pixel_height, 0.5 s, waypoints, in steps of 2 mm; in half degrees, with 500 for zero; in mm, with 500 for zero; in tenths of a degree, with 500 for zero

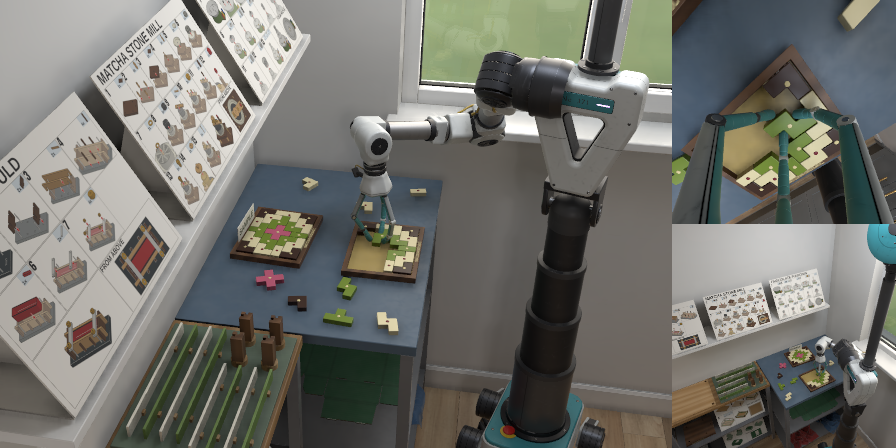R 114 1296 1903, 7 100 -2, 99 -6 16, 31, tips 0 -22 199, 19 11 199, -20 10 200. Base. Camera 2198, 0 55 83, 100 0 0

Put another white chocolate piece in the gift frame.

R380227462501495500506t500497500i503502500m499502500 B500500500
